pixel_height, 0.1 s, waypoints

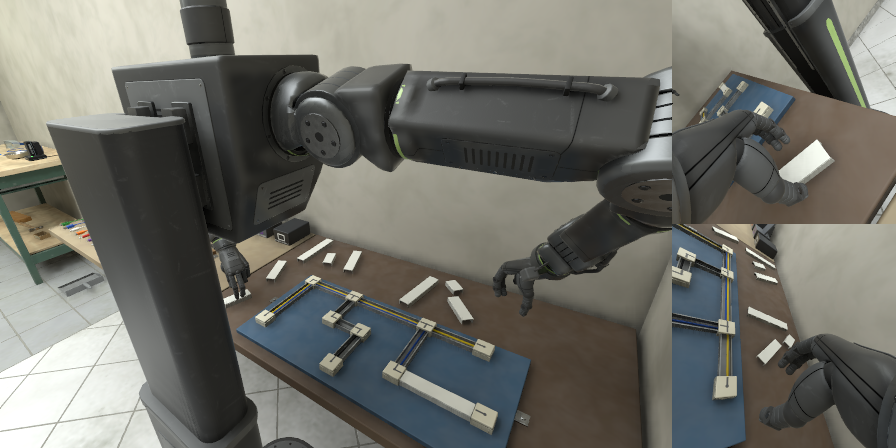R 327 440 555, 0 100 0, -23 0 97, 50, tips 13 8 104, 20 71 105, 5 71 106, -8 34 56, -18 33 50. L -314 553 800, 0 100 0, -59 1 81, 50, tips 12 -8 104, 20 -71 106, 5 -71 106, -8 -34 55, -18 -33 50. Base. Camera 580, -2 42 91, 100 5 0

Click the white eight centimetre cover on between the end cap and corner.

R511300140500499500501t500500500i500500500m500501500r500501499l500500500 L234292015501502500496t500496500i500502500m500504500r500500500l500500499 B500500500
